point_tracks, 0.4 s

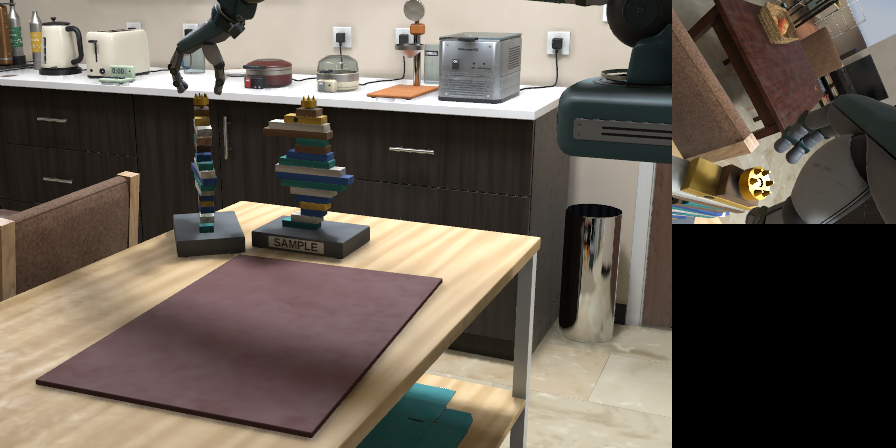R -262 -265 1721, 0 85 53, -98 -11 19, 56, tips 15 12 124, 23 83 125, 6 83 125. Base. Camera 526, -1 -96 -27
0: (193.9, 25.3, 1.658)
1: (217.9, 87.1, 1.714)
2: (180.6, 83.8, 1.728)
3: (0.015, 0.012, 0.124)
4: (0.023, 0.083, 0.125)
5: (0.006, 0.083, 0.125)
base: (0.000, 0.000, 0.000)

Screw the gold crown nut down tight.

0: (194.0, 31.5, 1.660)
1: (215.1, 92.8, 1.717)
2: (183.6, 89.9, 1.729)
3: (0.015, 0.019, 0.124)
4: (0.023, 0.075, 0.126)
5: (0.006, 0.075, 0.125)
